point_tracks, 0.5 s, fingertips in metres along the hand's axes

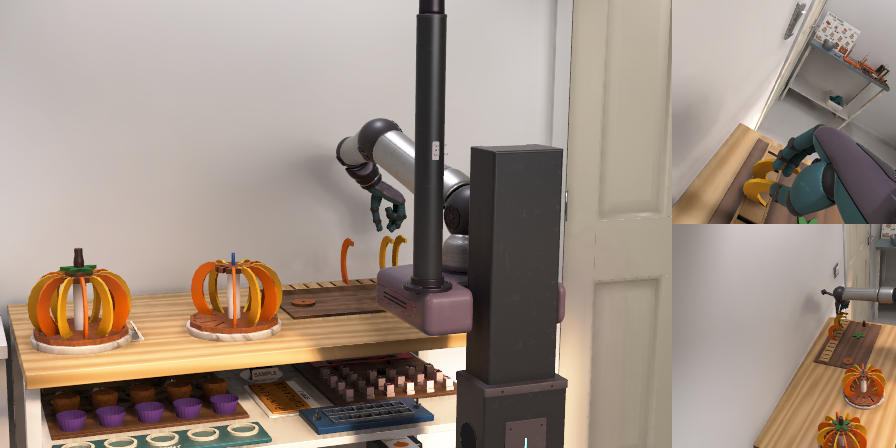R 127 5 2838, -7 94 34, 95 -5 32, 15, tips 15 32 125, 24 61 126, 6 62 126, -10 40 66, -21 39 59. Base. Camera 637, 0 -99 -17
0: (388.3, 180.6, 2.797)
1: (378.2, 225.2, 2.833)
2: (390.6, 224.6, 2.844)
3 thumb: (0.015, 0.032, 0.125)
4 index: (0.024, 0.061, 0.126)
5 middle: (0.006, 0.062, 0.126)
6 ring: (-0.010, 0.040, 0.066)
7 little: (-0.021, 0.039, 0.059)
base: (0.000, 0.000, 0.000)

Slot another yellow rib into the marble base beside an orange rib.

0: (388.1, 190.9, 2.801)
1: (378.2, 235.3, 2.836)
2: (390.6, 234.6, 2.847)
